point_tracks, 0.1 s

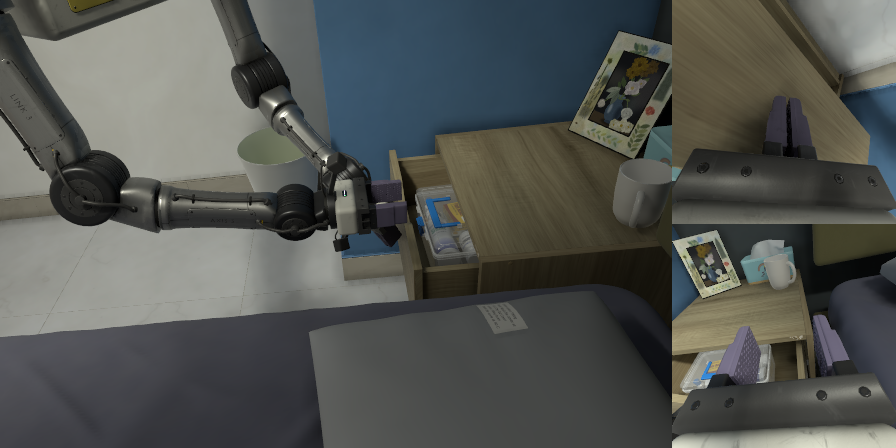R 103 -38 901, 99 -11 -3, 4 60 -80, 56. L 119 27 1150, 58 65 50, -50 -20 84, 2. Camera 1100, -10 -80 -59
0: (325.4, 208.0, 0.905)
1: (393.2, 188.1, 0.932)
2: (399.2, 213.6, 0.871)
10: (359.2, 198.1, 1.090)
11: (387.2, 234.5, 1.159)
12: (393.2, 236.7, 1.140)

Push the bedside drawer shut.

0: (326.7, 207.9, 0.904)
1: (394.5, 188.0, 0.932)
2: (400.7, 213.4, 0.870)
10: (390.7, 194.8, 1.088)
11: (416.7, 231.1, 1.158)
12: (424.5, 233.7, 1.136)
